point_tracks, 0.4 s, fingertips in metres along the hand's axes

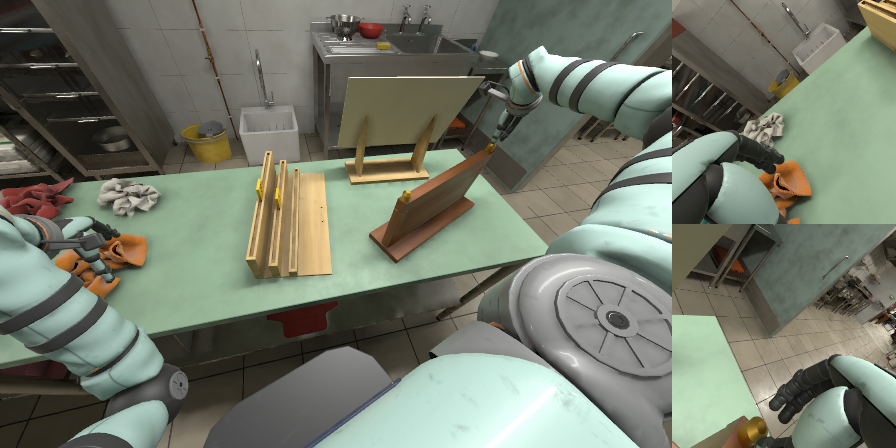R 460 -245 635, -5 61 79, 81 -44 40, 22, tips 12 22 104, 20 57 105, 6 56 106. L -404 54 400, -5 63 77, 48 70 -54, 81, tips 13 10 103, 18 -89 104, 3 -90 105. Base. Head -29 46. Camera 575, 5 -62 -78
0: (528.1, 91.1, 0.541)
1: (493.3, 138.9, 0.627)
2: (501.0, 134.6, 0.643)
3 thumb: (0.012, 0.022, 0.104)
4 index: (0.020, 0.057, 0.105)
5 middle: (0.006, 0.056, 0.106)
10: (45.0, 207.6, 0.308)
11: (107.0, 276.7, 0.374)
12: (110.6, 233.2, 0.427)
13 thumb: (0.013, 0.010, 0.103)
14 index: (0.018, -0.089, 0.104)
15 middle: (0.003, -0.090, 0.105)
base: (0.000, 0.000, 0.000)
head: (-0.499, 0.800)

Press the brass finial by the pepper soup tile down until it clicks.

0: (526.8, 92.9, 0.544)
1: (493.5, 139.5, 0.633)
2: (498.9, 136.5, 0.644)
3 thumb: (0.012, 0.028, 0.104)
4 index: (0.020, 0.050, 0.105)
5 middle: (0.006, 0.048, 0.105)
10: (44.9, 207.6, 0.307)
11: (107.0, 276.7, 0.373)
12: (110.6, 233.2, 0.427)
